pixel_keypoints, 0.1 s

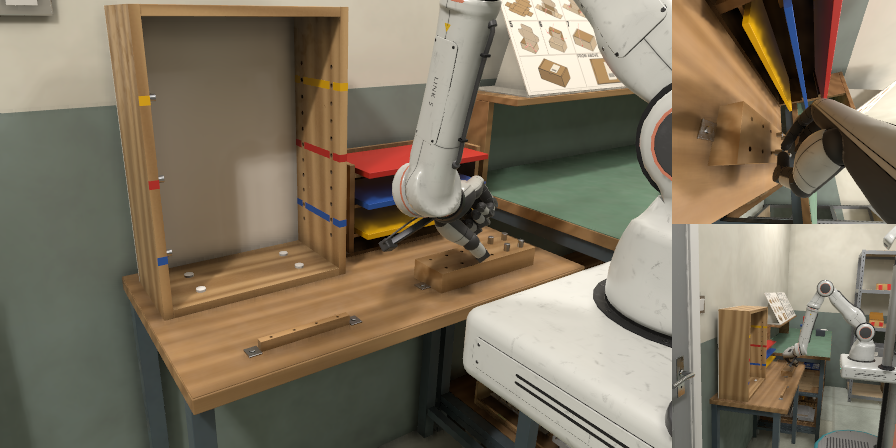R 280 47 1081, 64 63 44, -4 -54 84, 0, tips 25 53 154, 26 79 157, 9 62 100, -14 57 89, -30 56 80. Base. Camera 480, 0 -94 -35

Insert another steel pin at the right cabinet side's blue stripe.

R606467494644529494641520494t500501499i500499499m500500501r500500500l500500500
